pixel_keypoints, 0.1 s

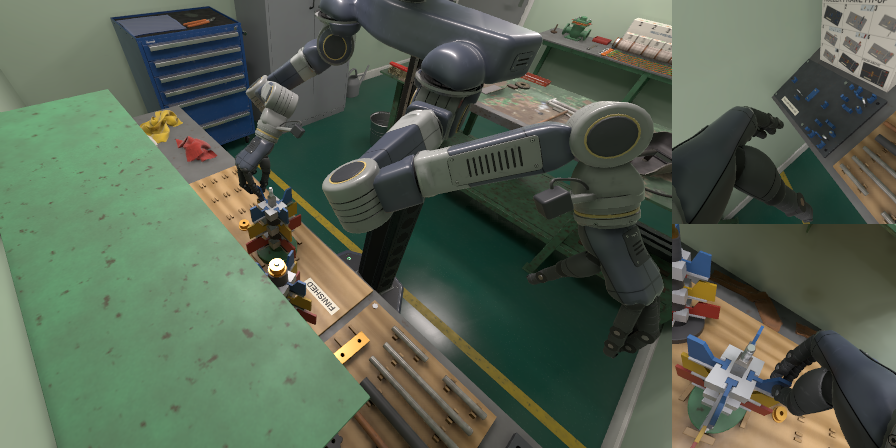R -210 -93 839, 0 77 64, -74 43 -51, 1, tips 15 38 124, 24 53 126, 6 54 125, -10 43 56, -22 41 51. L 325 119 425, -7 67 74, -51 -66 55, 96, tips 15 12 123, 21 -106 124, 4 -106 125, -13 -107 122, -28 -104 102. Base. Camera 791, 7 -67 -74

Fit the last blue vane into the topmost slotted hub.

R415384495427443498417448493t500498500i500502500m500501500r500500500l501499501 L803550500 B500500500
